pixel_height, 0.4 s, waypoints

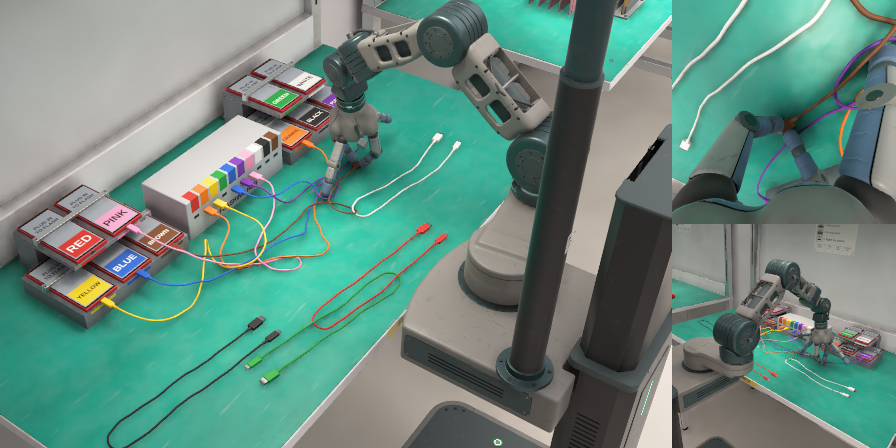R 46 1177 1622, 11 98 15, -83 0 56, 7, tips 0 -13 158, 124 0 138, 0 13 157, -124 0 138. Base. Camera 1201, 0 64 77, 100 0 0

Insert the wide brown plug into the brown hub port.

R357158021500500500493t500505500i500500500m500496500r500500501 B500500500
